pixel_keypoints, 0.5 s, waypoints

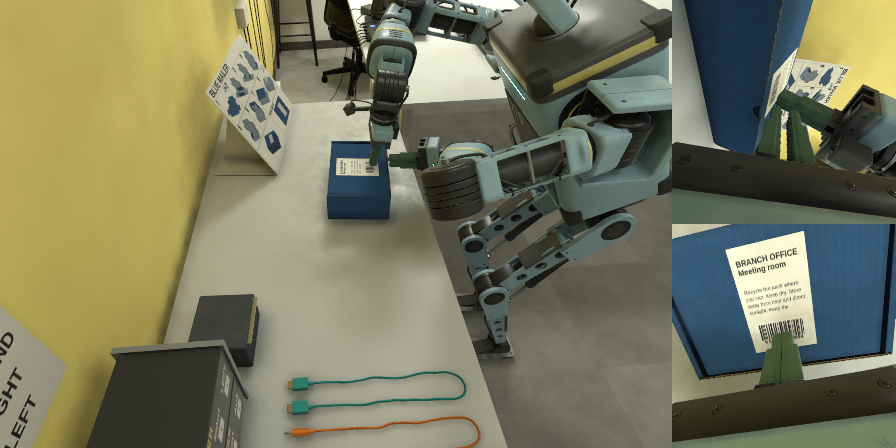R 101 -171 1059, -11 71 69, -1 -70 72, 0. L 152 -167 1041, -92 -5 40, -26 -68 -69, 8. Base. Camera 1527, -3 -71 -70

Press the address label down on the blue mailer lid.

R535291522529365500527342539 L601385473554394491559409492
